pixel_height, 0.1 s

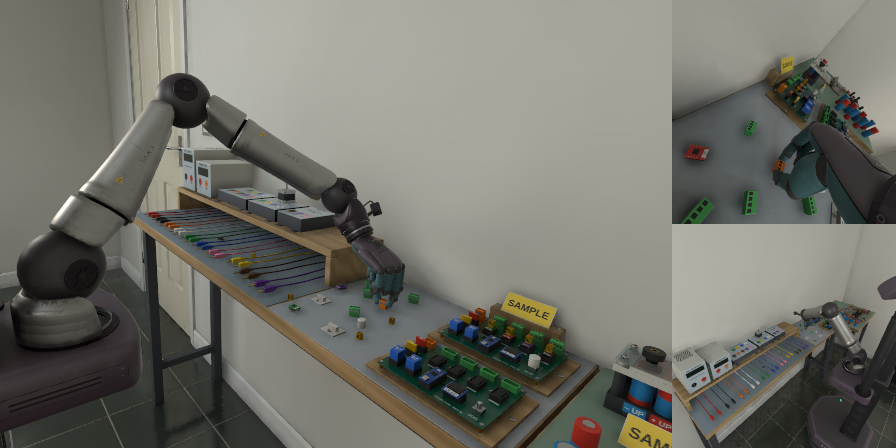R 120 354 782, 4 100 -3, 77 -5 -63, 3, tips 15 33 124, 16 58 125, 6 44 69, -10 40 61, -21 40 55. Base. Camera 375, 1 24 97, 100 -6 0

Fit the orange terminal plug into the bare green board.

R383299021500500500497t503526489i505476489m500500497r500500497l500500498 B500500500
